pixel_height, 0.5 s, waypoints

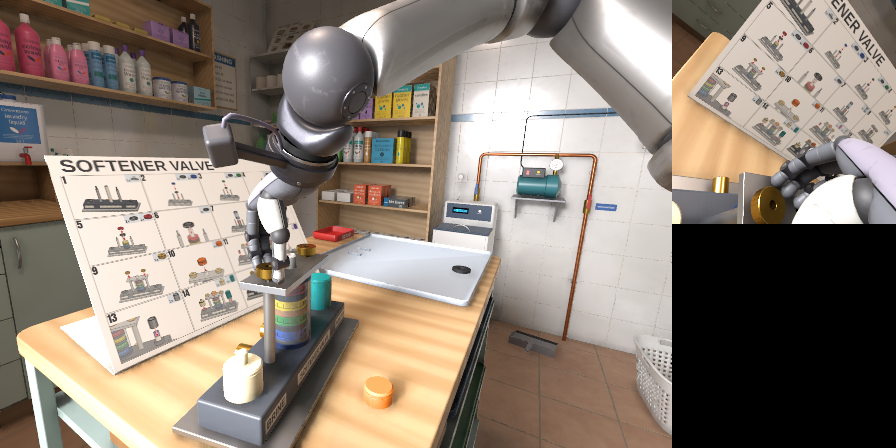R -70 116 343, 0 100 -1, -54 1 84, 35, tips 13 16 105, 18 63 105, 4 63 105, -10 63 102. Base. Camera 271, 0 19 98, 100 -3 0

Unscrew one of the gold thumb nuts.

R268265154501625500488t500507500i500495500m500495500r500494500 B500500500
